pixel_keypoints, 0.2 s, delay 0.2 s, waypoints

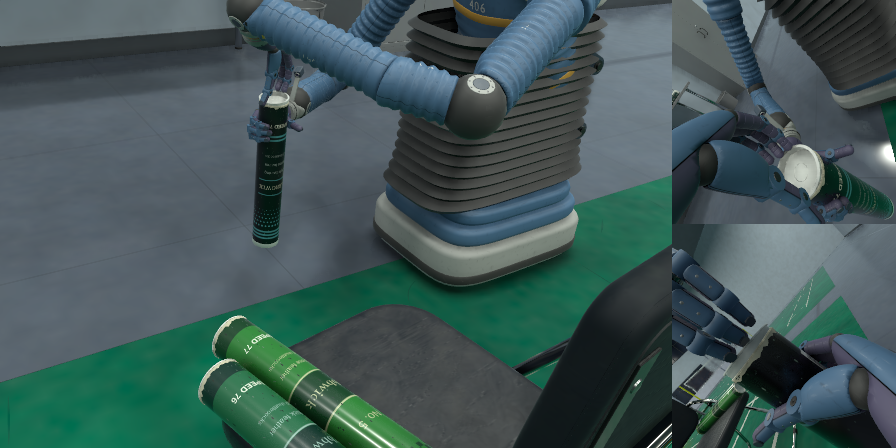R -120 -224 1530, 38 42 -82, -92 18 -34, 58, tips 9 8 145, 21 84 141, 7 79 142, -10 84 138. L -143 -294 1491, -11 81 57, -38 49 -78, 78, tips 15 4 142, 23 -88 142, 6 -89 142, -10 -87 137. Camera 1080, 7 -86 -50

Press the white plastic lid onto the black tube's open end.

R432329499460349498434354501t505523501i499479497m500495499r501496499 L440227500427314501445294498t500500500i501505500m500506501r500500500
